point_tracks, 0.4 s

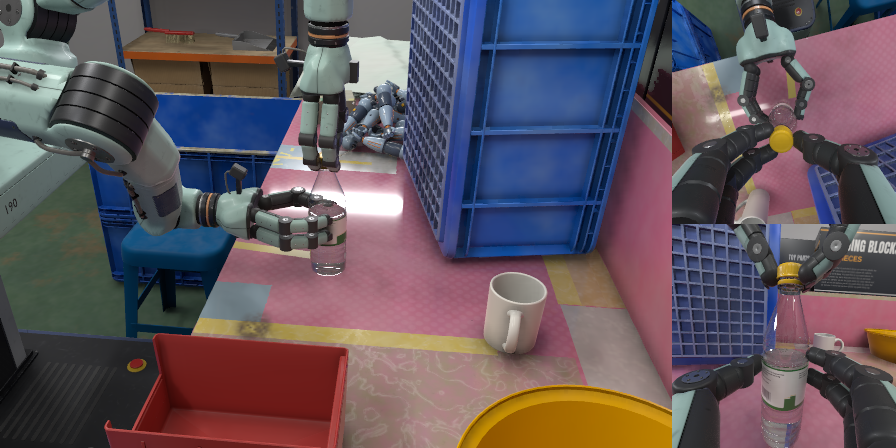R -23 -13 1044, 99 6 -9, -11 50 -86, 51, tips 0 -36 175, 15 38 178, -15 37 178. L -12 -111 987, -1 86 50, 27 -48 83, 19, tips 0 21 176, 15 -22 178, -15 -18 177. Camera 613, 1 -87 -50
0: (251.5, 211.4, 1.055)
1: (323.7, 205.6, 1.074)
2: (318.4, 225.9, 1.013)
3: (0.000, -0.036, 0.175)
4: (0.015, 0.038, 0.178)
5: (-0.015, 0.037, 0.178)
10: (327.4, 79.7, 0.927)
11: (330.6, 148.7, 1.003)
12: (323.8, 158.1, 0.971)
13: (0.000, 0.021, 0.176)
14: (0.015, -0.022, 0.178)
15: (-0.015, -0.018, 0.177)

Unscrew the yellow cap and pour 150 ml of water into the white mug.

0: (251.3, 211.6, 1.055)
1: (323.1, 207.7, 1.068)
2: (318.9, 223.9, 1.020)
3: (0.000, -0.019, 0.171)
4: (0.015, 0.022, 0.174)
5: (-0.015, 0.022, 0.174)
10: (327.2, 79.2, 0.926)
11: (327.9, 149.9, 0.997)
12: (326.1, 155.9, 0.976)
13: (0.000, -0.002, 0.166)
14: (0.015, -0.003, 0.171)
15: (-0.015, 0.000, 0.171)
